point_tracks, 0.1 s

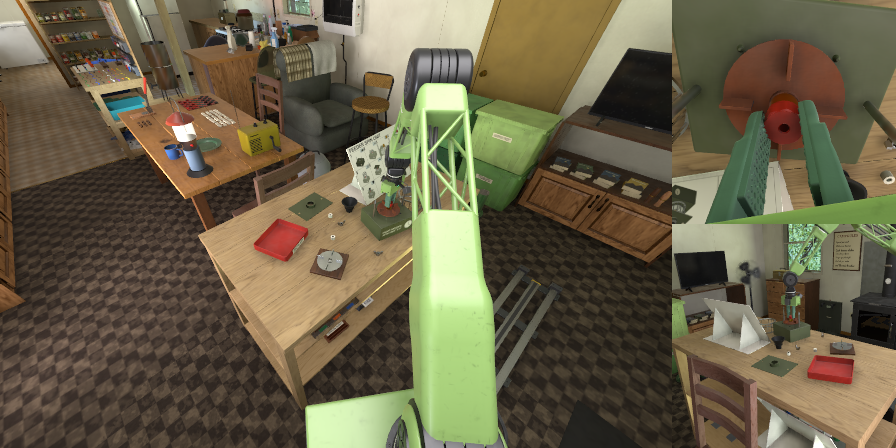R 239 -86 1220, 0 73 68, -66 51 -55, 24. Base. Head -8 43. Camera 892, 0 -73 -68
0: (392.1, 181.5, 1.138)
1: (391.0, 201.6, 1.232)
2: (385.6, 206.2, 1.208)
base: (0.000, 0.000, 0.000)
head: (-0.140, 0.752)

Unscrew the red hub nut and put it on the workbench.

0: (392.1, 181.3, 1.137)
1: (389.2, 201.4, 1.231)
2: (387.4, 206.0, 1.208)
head: (-0.142, 0.751)
